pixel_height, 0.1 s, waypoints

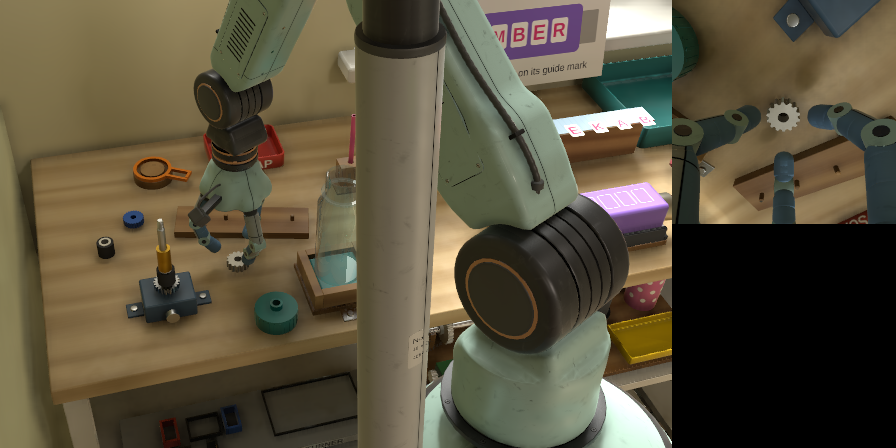R -98 846 918, -1 100 0, -56 0 83, 44, tips 0 -30 147, 26 15 147, -26 15 146. Base. Camera 889, 3 66 75, 100 -5 0

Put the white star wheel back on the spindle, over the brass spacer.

R236249029501505499495t500504499i495497499m504498499 B500500500
